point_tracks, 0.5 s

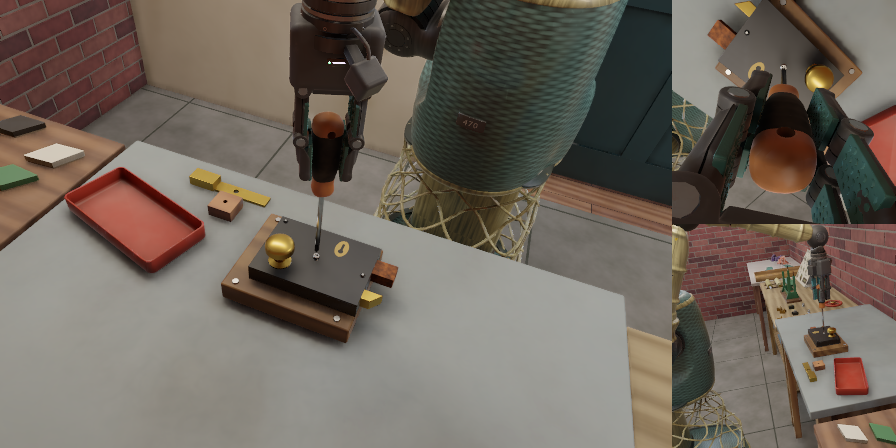R -11 -76 520, -9 71 70, -99 -1 -11, 30. Camera 540, 8 -71 -70
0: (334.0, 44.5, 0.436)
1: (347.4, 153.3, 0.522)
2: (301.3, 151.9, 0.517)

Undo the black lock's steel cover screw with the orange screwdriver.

0: (331.2, 57.9, 0.447)
1: (331.4, 159.8, 0.534)
2: (314.6, 164.1, 0.526)
